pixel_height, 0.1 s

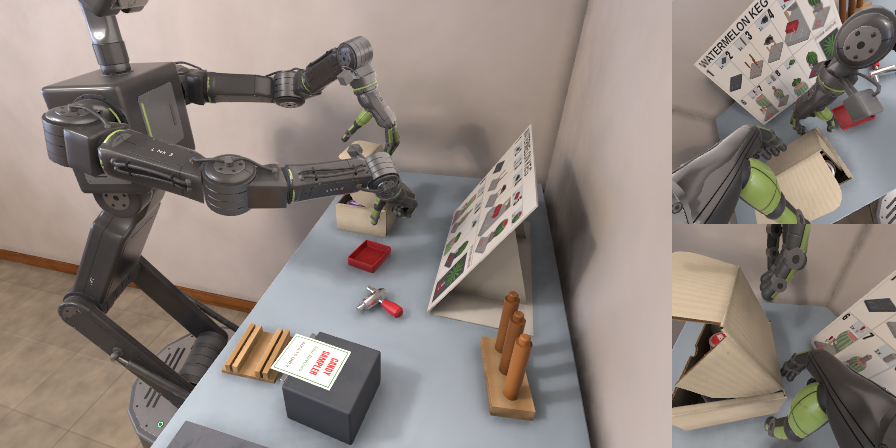R 101 509 891, -23 92 30, 80 1 60, 60, tips 15 10 124, 24 84 125, 6 85 125, -10 40 66, -21 39 59. L 64 361 976, -31 94 12, -89 -33 32, 91, tips 15 18 121, 21 -88 125, 4 -88 125, -12 -89 121, -27 -94 107. Base. Camera 571, -3 51 86, 100 5 0

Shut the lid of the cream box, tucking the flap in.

R386214062500500500499t500499500i500500500r500500500l501500499 L368147210500500500485t499483503i500500500m500500500r500500500l500498499 B500500500
